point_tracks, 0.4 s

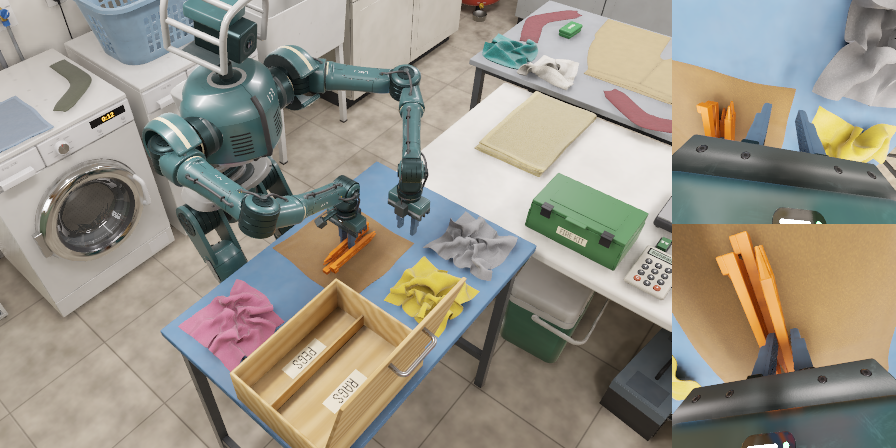R 33 52 1703, 4 69 72, -73 -47 50, 19. L 202 8 1672, 3 70 71, 74 46 -49, 35. Base. Camera 2084, -4 -70 -72
0: (345.4, 211.8, 1.617)
1: (351.6, 244.4, 1.694)
2: (341.5, 237.7, 1.713)
10: (408.3, 194.8, 1.587)
11: (413.7, 230.3, 1.659)
12: (398.4, 221.5, 1.686)
base: (0.000, 0.000, 0.000)

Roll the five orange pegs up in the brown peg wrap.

0: (345.3, 211.0, 1.614)
1: (351.2, 243.4, 1.692)
2: (341.8, 237.2, 1.710)
10: (408.3, 194.8, 1.587)
11: (413.7, 230.3, 1.659)
12: (398.4, 221.5, 1.685)
